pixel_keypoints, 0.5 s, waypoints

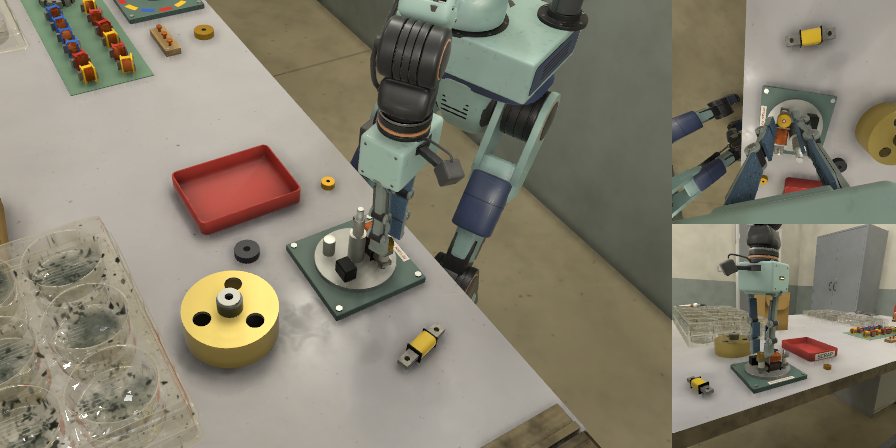R 71 11 933, -5 70 71, -59 56 -59, 29. Base. Camera 755, 5 -70 -71

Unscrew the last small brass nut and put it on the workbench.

R560412501562514484539509518 B500500500
